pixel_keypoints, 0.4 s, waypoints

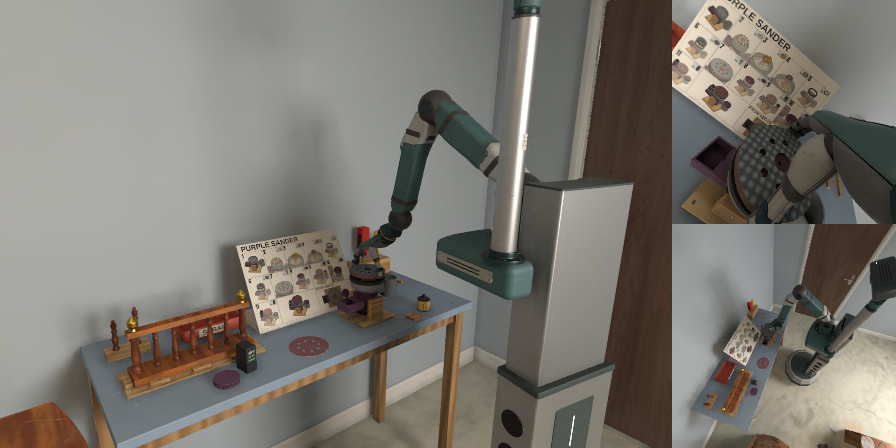R 107 159 1510, -9 97 21, -59 -22 78, 96, tips 15 -21 118, 21 111 121, 4 111 123. Base. Camera 684, 0 -97 -23

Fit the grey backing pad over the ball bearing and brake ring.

R532519502541576501519562501t500506502i500493502m500496501
